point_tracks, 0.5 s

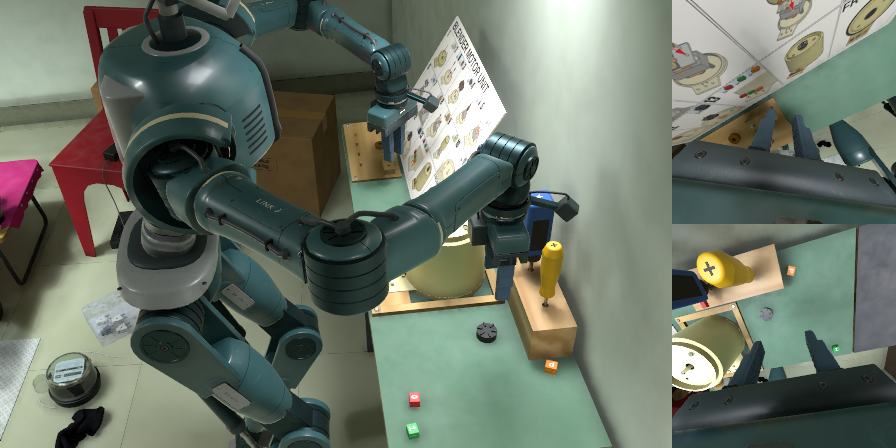R 238 77 1069, 7 77 63, 6 63 -78, 58. L 122 -152 1525, 8 77 64, -64 53 -56, 25. Base. Camera 1734, -7 -77 -63
0: (502.1, 211.8, 0.993)
1: (490.2, 257.8, 1.099)
2: (502.6, 293.7, 1.039)
10: (391.3, 101.0, 1.448)
11: (386.4, 155.8, 1.512)
12: (399.1, 145.7, 1.537)
base: (0.000, 0.000, 0.000)

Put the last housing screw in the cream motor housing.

0: (502.1, 211.5, 0.993)
1: (490.2, 257.5, 1.099)
2: (502.6, 293.4, 1.039)
10: (378.7, 97.2, 1.520)
11: (374.4, 149.6, 1.584)
12: (386.7, 140.1, 1.609)
